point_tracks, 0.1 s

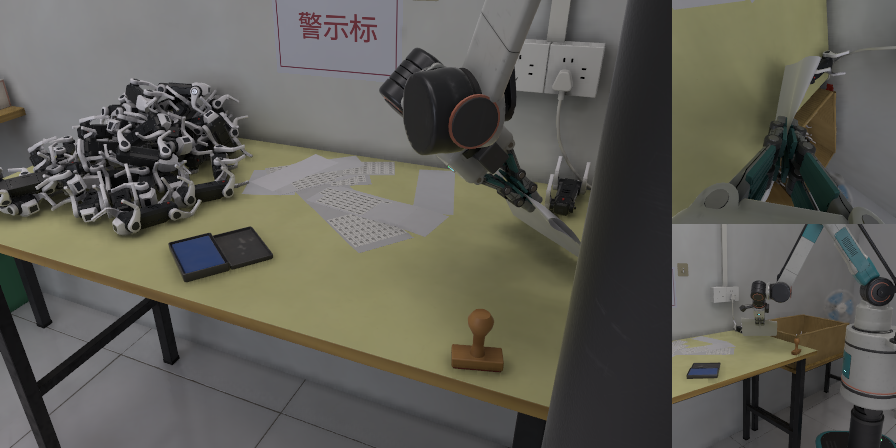R 275 -44 851, 68 50 54, 65 -75 -14, 2. Camera 487, -3 -88 -48
0: (476.4, 146.9, 0.786)
1: (516.2, 198.6, 0.852)
2: (526.4, 187.5, 0.849)

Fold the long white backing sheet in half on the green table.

0: (472.4, 152.1, 0.789)
1: (513.4, 202.4, 0.854)
2: (522.7, 192.1, 0.851)
